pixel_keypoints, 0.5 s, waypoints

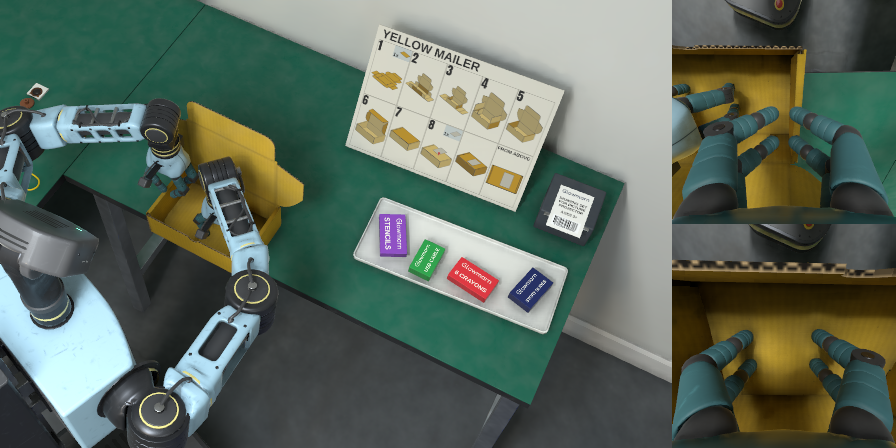R -240 19 1931, -5 51 86, -89 -41 20, 60, tips 19 -39 130, 19 36 131, -19 38 131, -19 -40 130. L -346 -84 1889, -5 51 86, -87 -44 21, 10, tips 18 13 128, 19 -13 128, -19 -13 128, -19 13 129. Base. Camera 1692, 4 -51 -86

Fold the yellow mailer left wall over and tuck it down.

R386471504406526503373502504t500498500i500505501m500503500r500499501 L334392500332434500350447499t500507503i500492503m500493503r500507502 B500500500
